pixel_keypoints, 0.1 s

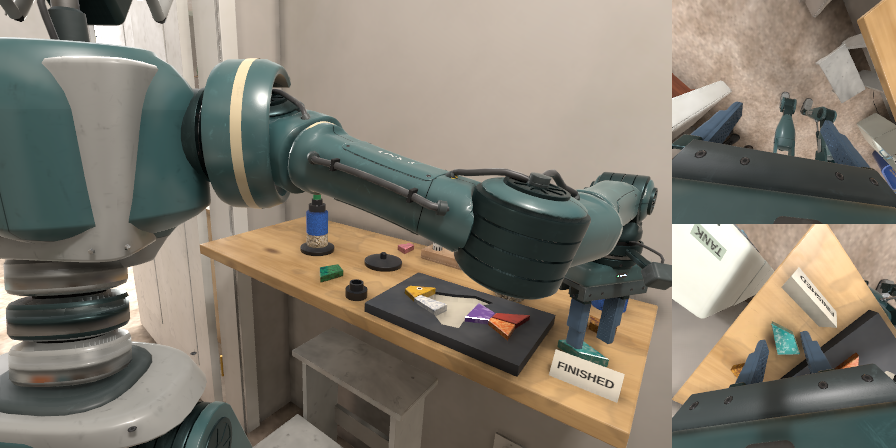R 374 165 573, -1 96 28, -97 6 -25, 46. L -506 -61 847, -1 96 28, 100 2 -4, 110. Base. Camera 357, 1 -96 -28

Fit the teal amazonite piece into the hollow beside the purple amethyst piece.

R766566508 B500500500
